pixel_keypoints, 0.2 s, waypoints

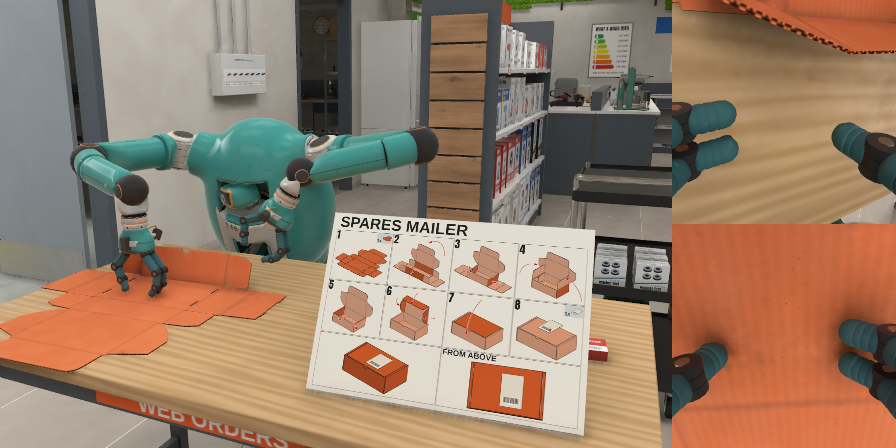R -460 152 1456, 1 98 21, 93 7 -36, 67, tips 0 -43 141, 12 40 142, -12 41 142. L -201 70 1535, -50 83 25, -79 -56 25, 54, tips 0 37 135, 12 -34 134, -12 -34 134. Base. Camera 501, -1 -97 -24

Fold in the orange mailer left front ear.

R301530503291601502319606504t500501501i500501501m500500500 L443487502408533502428556503t500499498i500505496m500505496 B500500500
